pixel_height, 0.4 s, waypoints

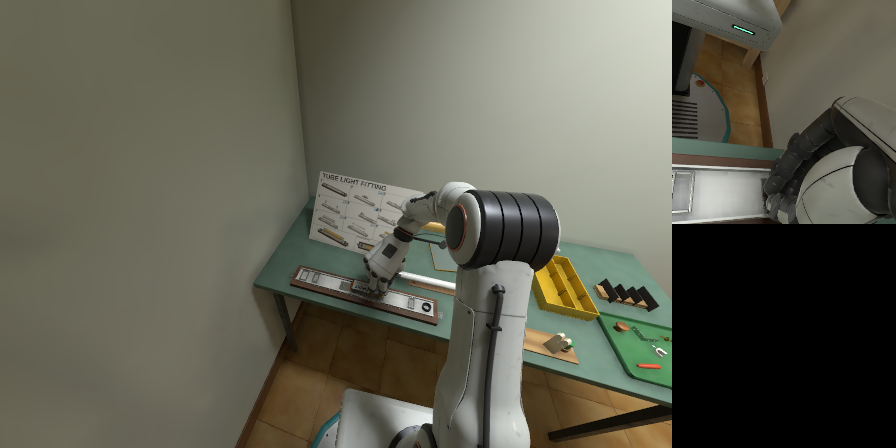R 165 697 451, 1 100 0, -74 0 -67, 0, tips 21 58 175, 32 72 175, 9 75 176, -14 58 85, -30 57 77. Base. Camera 752, 0 67 75, 100 0 0

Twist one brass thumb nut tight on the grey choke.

R385290049501599501500t501506498i501502501m500499499r499501498l500501500 B500500500
